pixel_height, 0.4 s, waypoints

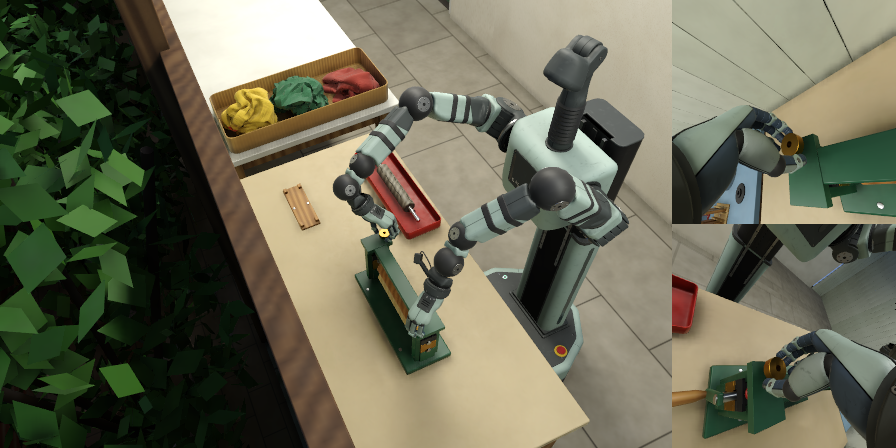R 23 1272 968, 0 100 -1, 94 0 -33, 31, tips 13 18 104, 18 62 106, 4 60 106, -11 54 102. L 93 1273 672, -1 100 0, 64 0 77, 30, tips 14 -17 105, 18 -60 106, 3 -60 106, -11 -53 102. Base. Camera 1487, -7 78 62, 100 9 0

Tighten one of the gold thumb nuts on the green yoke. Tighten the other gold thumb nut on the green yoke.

R383231215500485500512t500495500i501505499m500507499r500512500 L417323214500485500512t499505500i499493500m500492500r500486500 B500500500
